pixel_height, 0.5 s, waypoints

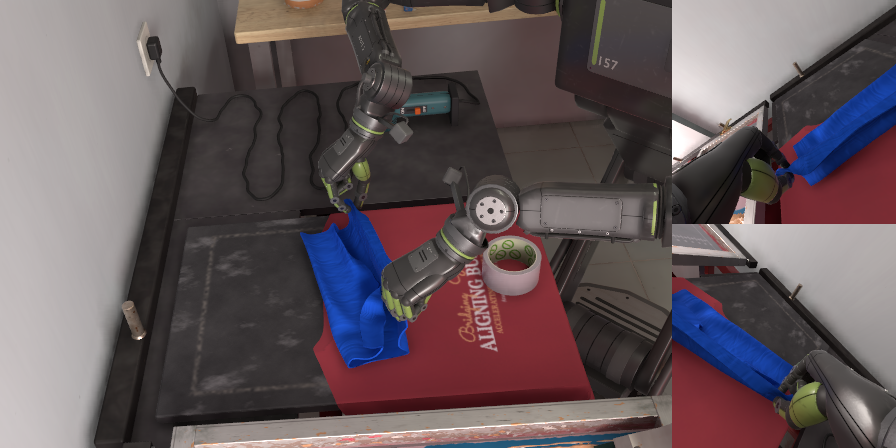R -45 871 1024, 11 99 -3, -95 10 -31, 0, tips 16 38 123, 16 57 124, 7 45 62, -10 43 56, -22 42 51. L 32 850 750, -7 100 -2, 97 7 23, 0, tips 15 -40 123, 16 -57 124, 7 -45 63, -10 -43 56, -22 -42 51. Camera 946, -6 66 74, 100 8 0

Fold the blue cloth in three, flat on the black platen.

R364203071498500505500t501511496i501489496m500500500r500500501l500500500 L425309092501503497500t502490496i502510496m500500500r500501500l501501501
